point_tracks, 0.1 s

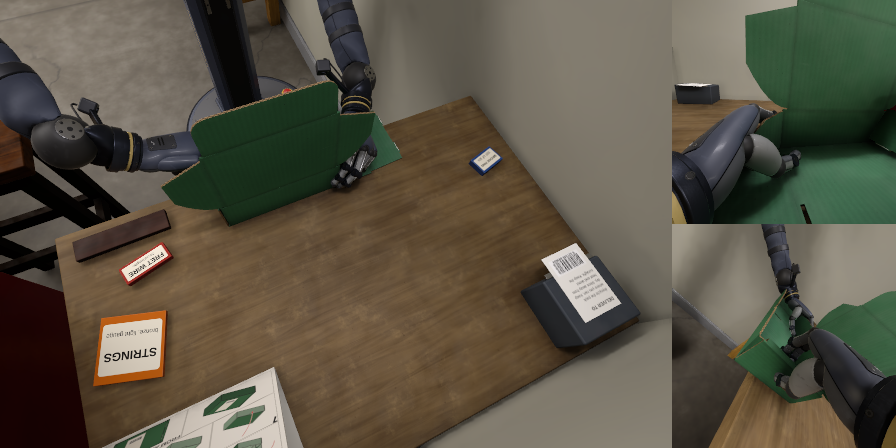R -233 -91 655, 26 44 86, 86 -52 0, 15, tips 15 34 123, 24 65 125, 5 63 124, -10 43 55, -23 42 51. L -8 -96 708, -51 84 21, -51 -49 71, 31, tips 24 -26 123, 23 -73 125, 7 -72 125, -10 -40 65, -22 -39 58. Base. Camera 631, 5 -39 -92
0: (165.9, 131.3, 0.552)
1: (201.5, 178.9, 0.655)
2: (217.5, 169.2, 0.655)
3: (0.015, 0.034, 0.123)
4: (0.024, 0.065, 0.125)
5: (0.005, 0.063, 0.124)
6: (-0.010, 0.043, 0.055)
7: (-0.023, 0.042, 0.051)
10: (362.5, 121.4, 0.683)
11: (325.0, 170.2, 0.727)
12: (337.8, 180.1, 0.690)
13: (0.024, -0.026, 0.123)
14: (0.023, -0.073, 0.125)
15: (0.007, -0.072, 0.125)
16: (-0.010, -0.040, 0.065)
17: (-0.022, -0.039, 0.058)
base: (0.000, 0.000, 0.000)

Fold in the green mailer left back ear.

0: (166.0, 133.4, 0.554)
1: (204.6, 178.3, 0.658)
2: (214.0, 172.6, 0.658)
3: (0.019, 0.067, 0.107)
4: (0.021, 0.047, 0.118)
5: (0.005, 0.047, 0.117)
6: (-0.011, 0.043, 0.056)
7: (-0.022, 0.042, 0.051)
10: (360.1, 123.7, 0.688)
11: (322.6, 171.4, 0.736)
12: (336.9, 182.9, 0.694)
13: (0.015, -0.018, 0.124)
14: (0.023, -0.072, 0.125)
15: (0.006, -0.072, 0.125)
16: (-0.010, -0.040, 0.064)
17: (-0.021, -0.039, 0.057)
